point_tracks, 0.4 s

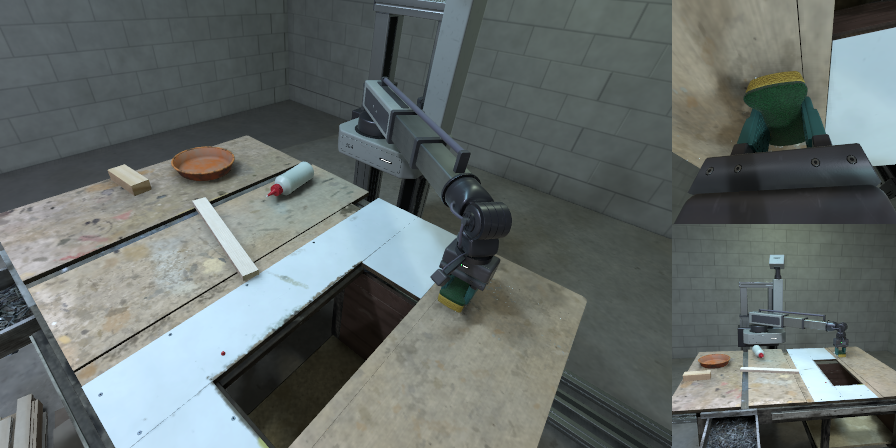R 263 140 726, -6 80 60, -75 -43 50, 39. Camera 552, 6 -80 -60
0: (474.8, 245.8, 0.654)
1: (470.7, 295.6, 0.711)
2: (445.0, 280.9, 0.741)

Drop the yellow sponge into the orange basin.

0: (476.8, 239.2, 0.644)
1: (472.1, 289.9, 0.702)
2: (446.4, 275.5, 0.731)
